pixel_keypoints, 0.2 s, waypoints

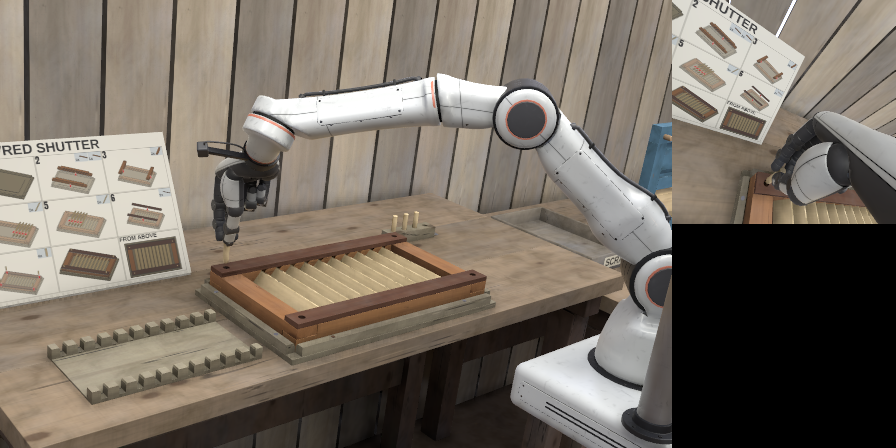R -205 18 1663, -14 92 35, -32 -38 87, 0, tips 22 56 176, 33 76 178, 8 75 177, -14 61 80, -31 59 72. Base. Camera 725, 11 -94 -33

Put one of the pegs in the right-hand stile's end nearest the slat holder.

R399432501393524500391516503t500511496i498494498m500495498r500500500l501500501 B500500500
